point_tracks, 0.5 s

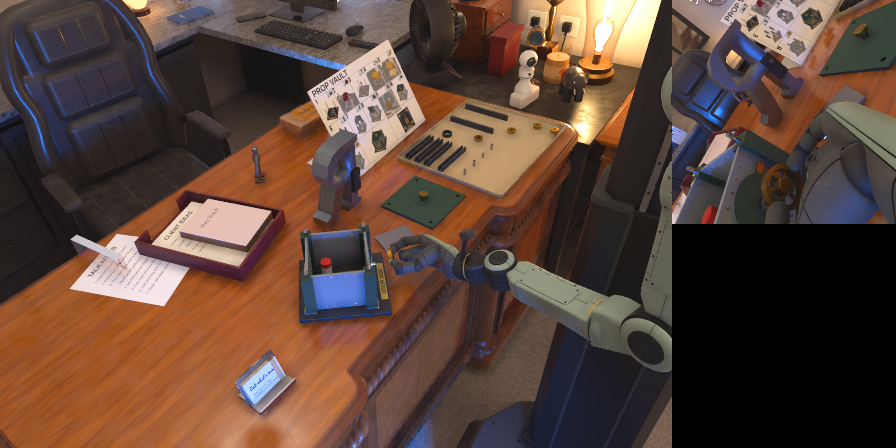R 125 82 1277, -97 23 12, 1 -42 91, 23, tips 22 28 129, 22 85 130, 8 54 76, -13 52 67. Base. Camera 983, -8 -76 -65
0: (438.7, 246.5, 1.262)
1: (388.9, 262.6, 1.257)
2: (387.5, 253.8, 1.296)
3: (0.022, 0.028, 0.129)
4: (0.022, 0.085, 0.130)
5: (0.008, 0.054, 0.076)
6: (-0.013, 0.052, 0.067)
base: (0.000, 0.000, 0.000)

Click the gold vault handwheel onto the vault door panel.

0: (437.6, 249.8, 1.270)
1: (387.5, 262.1, 1.266)
2: (386.4, 256.5, 1.291)
3: (0.024, 0.046, 0.122)
4: (0.025, 0.068, 0.124)
